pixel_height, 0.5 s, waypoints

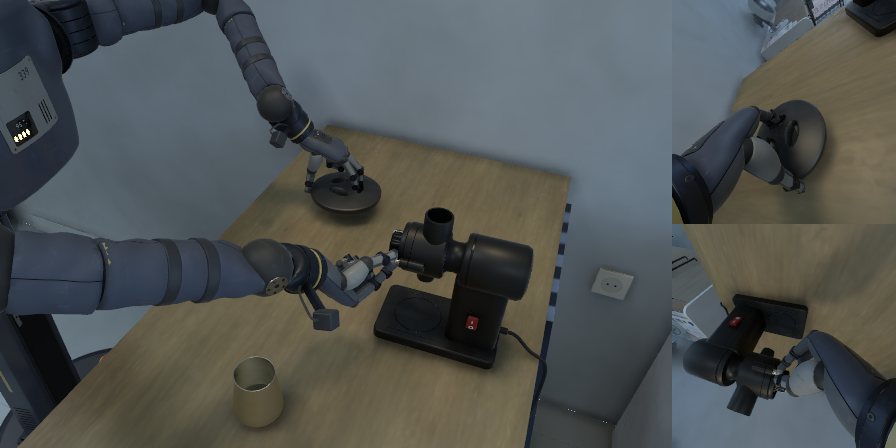R 88 552 614, 82 -9 56, 4 99 11, 0, tips 14 36 125, 17 55 125, 6 44 65, -10 40 58, -21 40 52. L 2 669 986, 8 100 -1, -99 8 7, 88, tips 14 8 124, 23 -94 125, 5 -96 126, -10 -42 56, -22 -42 51. Base. Camera 717, 1 61 79, 100 -1 0

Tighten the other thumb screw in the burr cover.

R389261165527500489500t507539480i507467481m500501498r499502498l500501499 L332187048500500500485t500479503i501513501m499508500r500500500l501500500 B500500500
